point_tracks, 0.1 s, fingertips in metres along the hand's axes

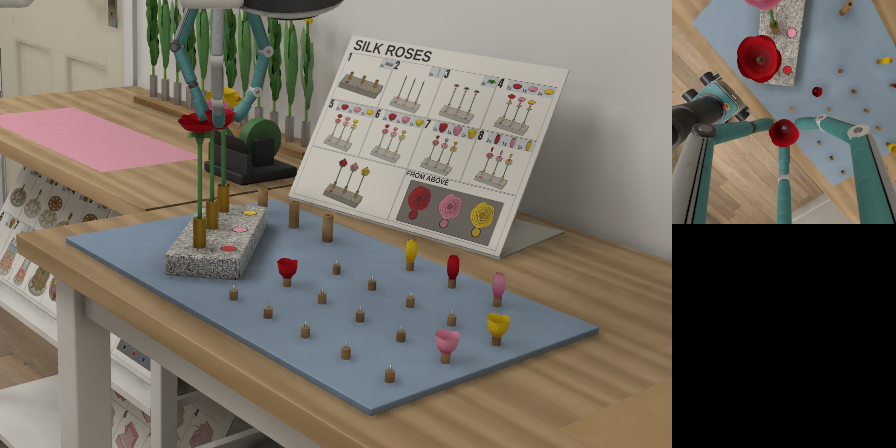R -141 -135 1331, -4 95 30, 88 18 -44, 31, tips 0 -22 200, 19 11 200, -19 11 200. Base. Camera 515, 5 -95 -30
0: (220.3, 12.7, 1.296)
1: (201.7, 109.5, 1.343)
2: (236.8, 115.1, 1.320)
3 thumb: (0.000, -0.022, 0.200)
4 index: (0.019, 0.011, 0.200)
5 middle: (-0.019, 0.011, 0.200)
base: (0.000, 0.000, 0.000)

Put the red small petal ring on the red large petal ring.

0: (202.3, 0.7, 1.333)
1: (185.0, 95.3, 1.380)
2: (218.0, 100.5, 1.358)
3 thumb: (0.000, -0.021, 0.199)
